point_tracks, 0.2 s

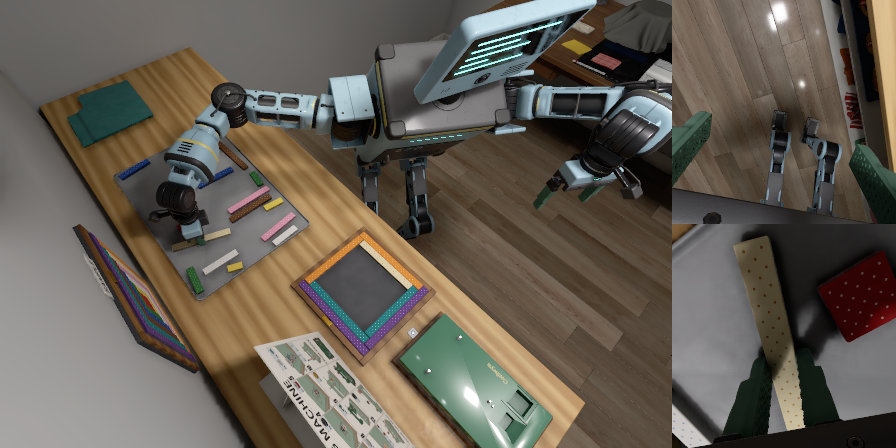R -411 44 1058, -2 54 84, -37 -79 50, 21. L 536 -57 825, -3 53 85, -98 15 -12, 110. Base. Camera 948, 3 -53 -85
0: (186.8, 215.3, 0.957)
1: (201.3, 242.8, 1.047)
2: (198.9, 231.9, 1.068)
10: (593.9, 165.0, 0.723)
11: (535.8, 202.9, 0.817)
12: (585.2, 195.3, 0.833)
base: (0.000, 0.000, 0.000)

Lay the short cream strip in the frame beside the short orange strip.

0: (186.2, 214.2, 0.952)
1: (200.6, 241.1, 1.044)
2: (198.6, 231.8, 1.061)
